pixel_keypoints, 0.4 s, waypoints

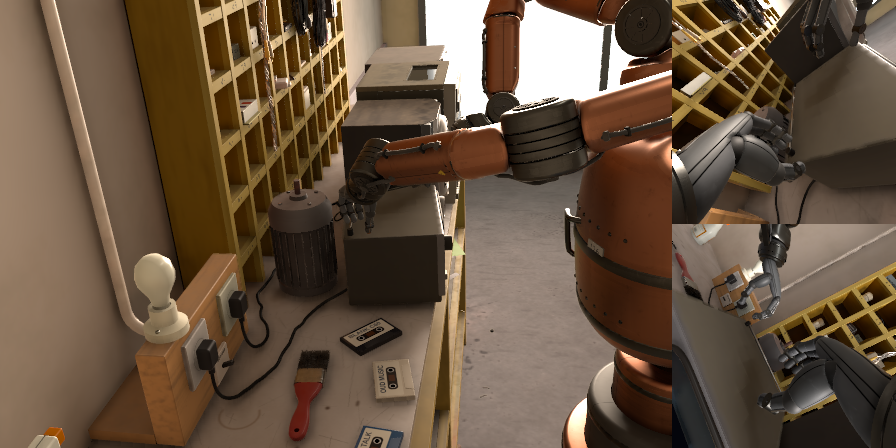R 165 -95 1416, -45 79 40, -85 -25 -47, 50, tips 12 8 104, 18 71 106, 3 70 105, -11 71 102. L 51 -5 1301, 10 78 62, 42 53 -74, 30, tips 12 -18 104, 18 -61 105, 3 -61 106, -10 -61 102. Camera 1558, -9 -90 -42

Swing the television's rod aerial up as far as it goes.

R550353526560428532525427549t500499500i500500500m500501499r500500500 L535418498540505502535484500t500500500i500500500m500500500r500500500
